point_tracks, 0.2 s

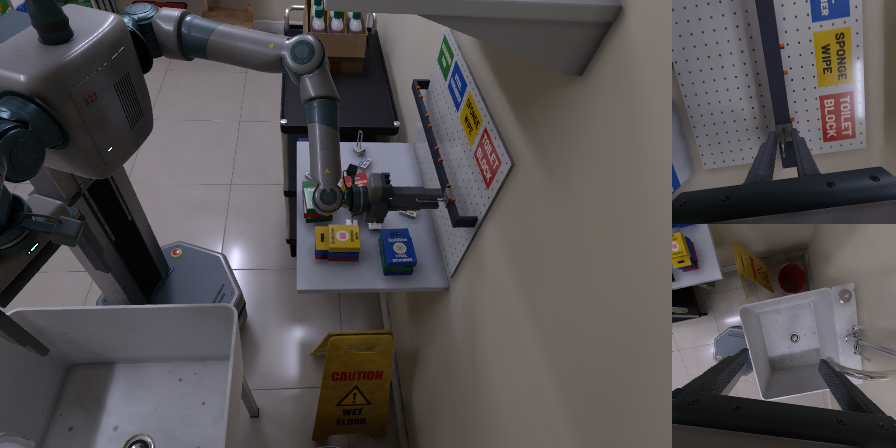R -386 116 604, -7 62 78, -28 74 -61, 128. L 237 -60 991, 100 -1 9, 7 -62 -78, 26. Base. Camera 974, 7 -62 -78
0: (27.9, 256.7, 0.510)
1: (102.0, 262.2, 0.649)
2: (33.0, 349.7, 0.558)
10: (384.7, 197.9, 0.981)
11: (436.6, 191.1, 0.973)
12: (431.7, 204.1, 1.009)
base: (0.000, 0.000, 0.000)

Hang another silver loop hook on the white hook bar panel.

0: (28.0, 256.8, 0.510)
1: (102.1, 262.1, 0.649)
2: (33.2, 349.7, 0.558)
10: (379.0, 200.0, 0.974)
11: (431.2, 193.4, 0.968)
12: (426.4, 206.4, 1.004)
base: (0.000, 0.000, -0.001)
